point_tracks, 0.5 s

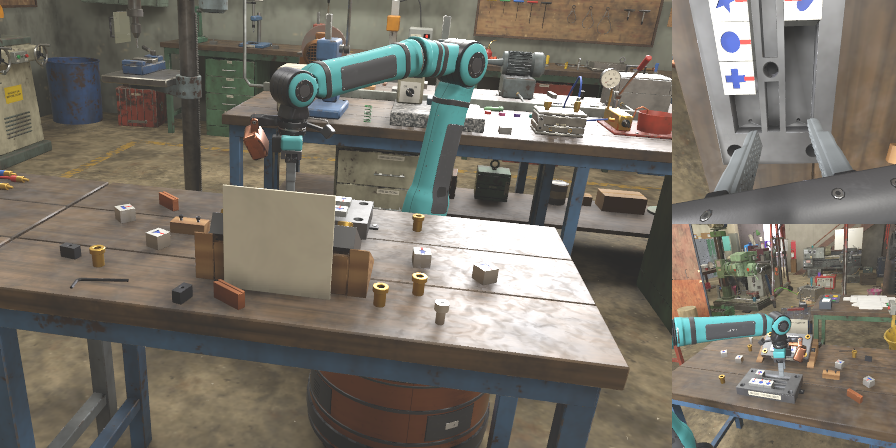R -107 -96 1405, -6 93 36, 6 37 -93, 49. Base. Camera 524, 5 -93 -36
0: (291.0, 132.4, 1.361)
1: (289.7, 178.1, 1.437)
2: (289.4, 187.0, 1.373)
base: (0.000, 0.000, 0.000)

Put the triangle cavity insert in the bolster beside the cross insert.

0: (223.9, 141.4, 1.274)
1: (218.7, 189.7, 1.346)
2: (230.6, 199.5, 1.289)
